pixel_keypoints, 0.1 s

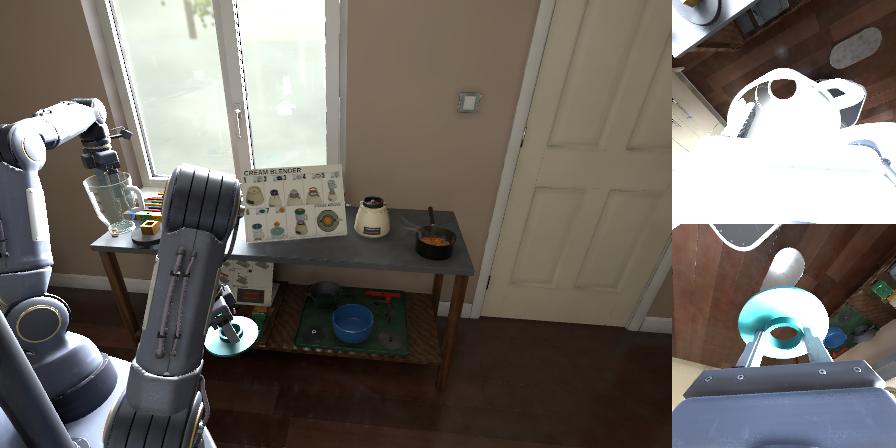R -256 256 912, 22 79 58, -50 -41 76, 55. L -663 -102 1114, 0 88 48, 79 29 -54, 80. Base. Camera 811, 0 -88 -48

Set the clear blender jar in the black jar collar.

R373606500397669504390644496 L264387499284453497267440501 B500491502
